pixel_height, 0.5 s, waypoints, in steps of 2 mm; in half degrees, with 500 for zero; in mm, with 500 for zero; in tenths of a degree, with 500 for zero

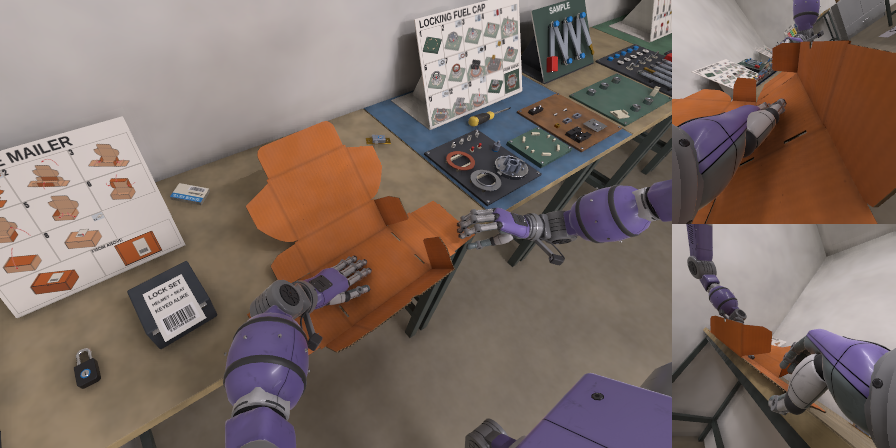R 342 688 532, -82 57 -3, -57 -82 -2, 45, tips 16 17 124, 21 77 125, 4 77 125, -13 77 121. L 25 733 382, 13 98 17, -67 21 -71, 30, tips 55 -104 74, 27 -143 97, 4 -154 101, -18 -145 97. Base. Camera 1520, 3 77 64, 100 -3 0

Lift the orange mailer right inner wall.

R463235416500500499501t499500500i500500500r500499500 L335306387493500505485t500500500i500502503m501526521r501500500 B500500500
